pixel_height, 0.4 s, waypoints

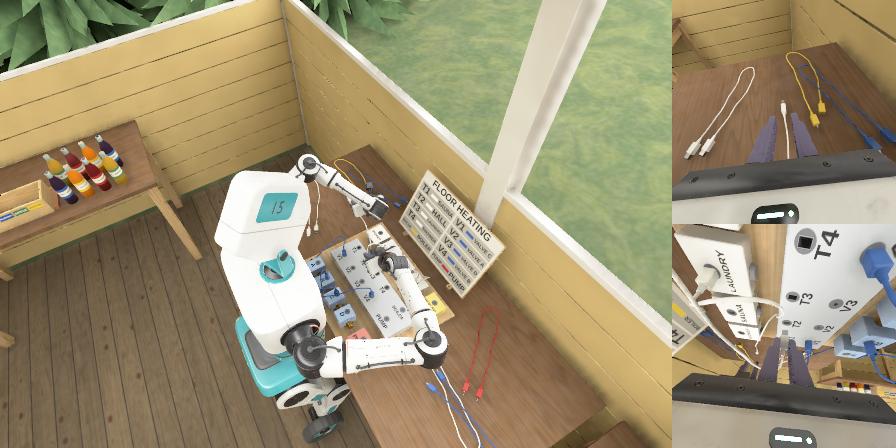R 22 1277 798, -33 71 62, -88 1 -47, 15. L -15 1293 1077, -30 64 70, 92 0 40, 27. Base. Camera 1383, -7 80 60, 100 8 0

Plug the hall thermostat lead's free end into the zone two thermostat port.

R368256089500500500485 L356201090 B500500500
